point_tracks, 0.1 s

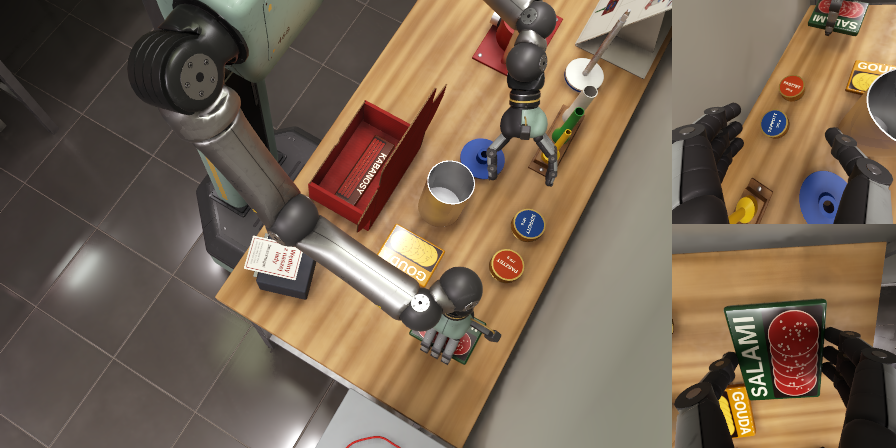R 232 219 1296, 8 46 89, -52 78 -36, 97, tips 0 -63 145, 23 52 147, 0 52 146, -23 52 146. L 391 -106 1329, 8 91 42, -95 -6 30, 97, tips 0 58 145, 23 -56 147, 0 -56 147, -23 -57 147. Base. Camera 2142, 1 -33 -95
0: (453.1, 309.9, 1.190)
1: (460.7, 306.1, 1.317)
2: (434.7, 353.7, 1.275)
3: (0.000, -0.063, 0.145)
4: (0.023, 0.052, 0.147)
5: (0.000, 0.052, 0.146)
6: (-0.023, 0.052, 0.146)
10: (522.9, 117.4, 1.279)
11: (491.8, 172.0, 1.347)
12: (549.5, 173.8, 1.312)
13: (0.000, 0.058, 0.145)
14: (0.023, -0.056, 0.147)
15: (0.000, -0.056, 0.147)
16: (-0.023, -0.057, 0.147)
base: (0.000, 0.000, 0.000)

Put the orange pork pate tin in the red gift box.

0: (453.2, 310.0, 1.190)
1: (459.0, 309.1, 1.314)
2: (436.5, 350.4, 1.278)
3: (0.000, -0.058, 0.146)
4: (0.023, 0.049, 0.147)
5: (0.000, 0.050, 0.146)
6: (-0.023, 0.050, 0.146)
10: (527.5, 146.2, 1.267)
11: (493.5, 198.0, 1.338)
12: (551.7, 202.1, 1.307)
13: (0.000, 0.059, 0.145)
14: (0.023, -0.057, 0.147)
15: (0.000, -0.057, 0.147)
